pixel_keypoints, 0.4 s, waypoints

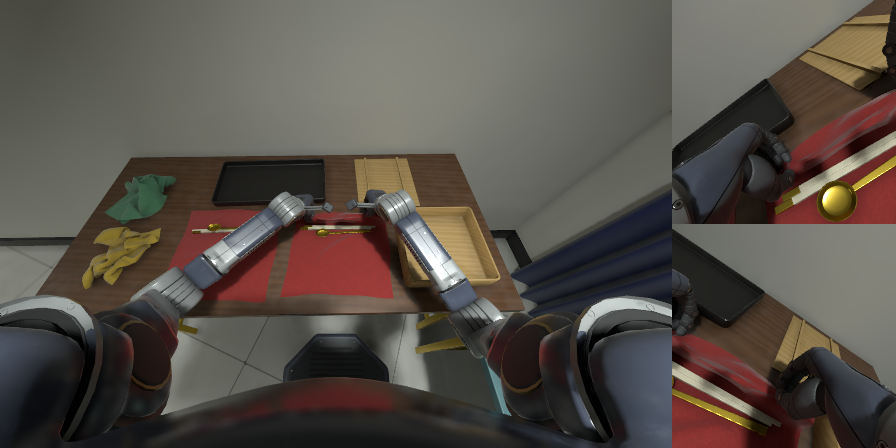R 108 -36 766, -10 49 86, 0 -87 50, 0, tips 15 44 122, 21 57 125, 4 54 124, -12 52 121, -27 54 109. L -90 -22 798, 10 54 84, -1 84 -54, 11, tips 16 -37 122, 21 -62 124, 4 -64 124, -12 -62 122, -28 -64 109. Base. Head 0 57. Camera 674, 0 -54 -84

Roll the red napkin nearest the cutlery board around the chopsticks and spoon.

R539451500t501509496i499492497m500498499r500500500l500500500 L467459501474495504474488497t500497500i500502500m500502501r500503500l500503500 B500500500
